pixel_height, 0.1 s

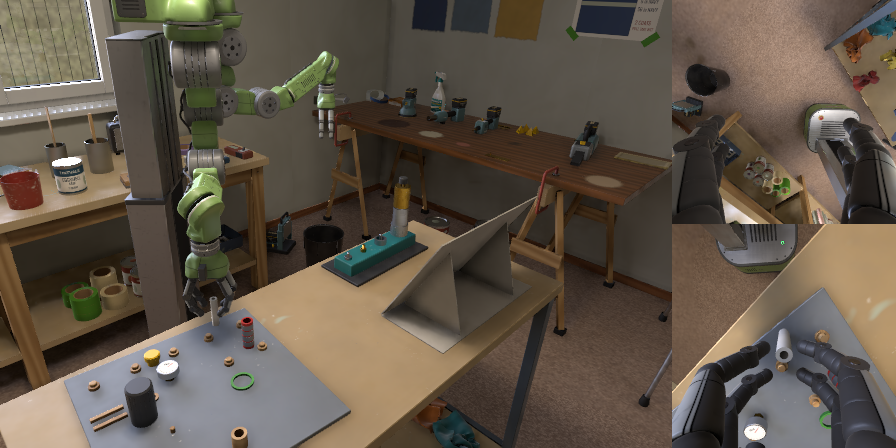R -272 678 936, 0 100 0, 100 0 1, 28, tips 18 -22 146, 18 22 146, -18 22 147, -18 -22 146. L -28 518 1903, 0 100 0, 4 0 -100, 126, tips 18 74 147, 18 -74 147, -18 -74 147, -18 74 147. Base. Camera 751, 1 44 90, 100 -2 0

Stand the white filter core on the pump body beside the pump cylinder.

R211305074500500500484t500510500i500490500m500494499r500505500 L325129233 B500500500
